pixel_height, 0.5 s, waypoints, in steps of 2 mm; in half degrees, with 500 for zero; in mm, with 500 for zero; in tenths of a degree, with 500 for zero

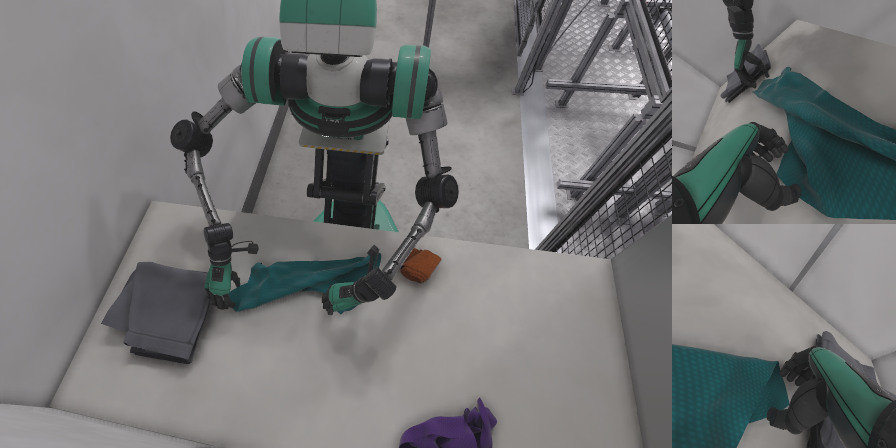R -399 1082 381, 1 100 0, -19 0 -98, 48, tips 15 15 125, 21 78 125, 4 78 125, -13 79 122, -27 81 109. L -62 1081 351, 0 100 0, 100 0 -7, 49, tips 15 -15 125, 21 -79 126, 4 -79 126, -13 -79 122, -28 -81 109. Base. Camera 1950, -7 87 49, 100 8 0

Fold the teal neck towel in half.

R234293430500504500501t500499499i500500500m500500500r500500500l500500500 L343300431500504500501t500500500i500500500m500500500l500501499 B500500500
